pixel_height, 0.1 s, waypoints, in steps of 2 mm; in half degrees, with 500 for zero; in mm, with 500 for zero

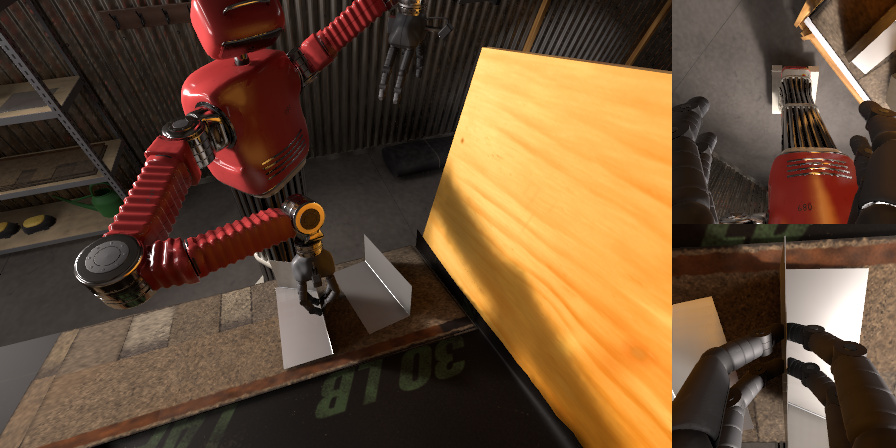R -51 672 321, 11 91 -41, -97 1 -26, 0, tips 18 -5 145, 18 6 146, -18 6 145, -18 -6 145. L 153 347 747, 0 100 0, -50 0 -87, 126, tips 18 74 147, 18 -74 147, -18 -74 147, -18 74 147. Camera 1852, -2 76 65, 100 2 0

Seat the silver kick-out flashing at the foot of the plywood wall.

R326288613501500501501t500524485i500467476m500467477r500533477 L401082752
